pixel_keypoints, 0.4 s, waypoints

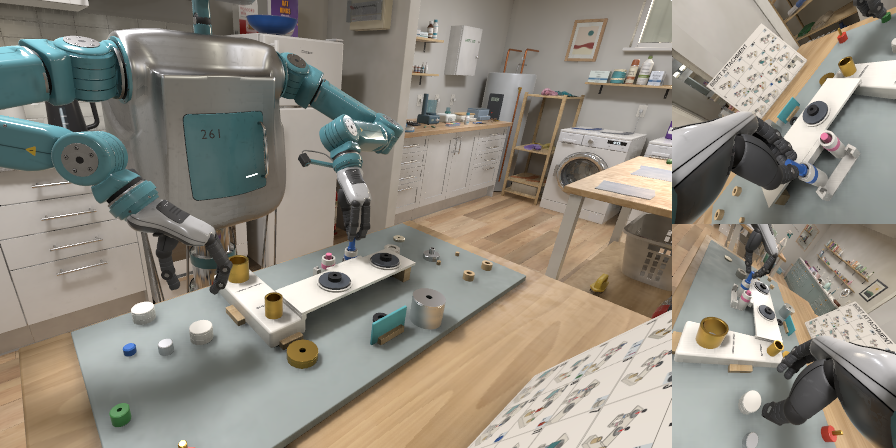R -218 89 569, -3 92 39, 100 2 1, 48, tips 15 15 125, 24 78 126, 6 78 126. L 36 20 788, -1 93 36, -43 -33 84, 5, tips 15 -34 124, 24 -54 125, 6 -55 126. Base. Camera 436, 5 -92 -39

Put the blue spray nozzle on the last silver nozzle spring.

R349475501336583501383584501t500500500i500500500m500500500 L517438505513516501518521508t501495499i500502499m500503499 B500500500
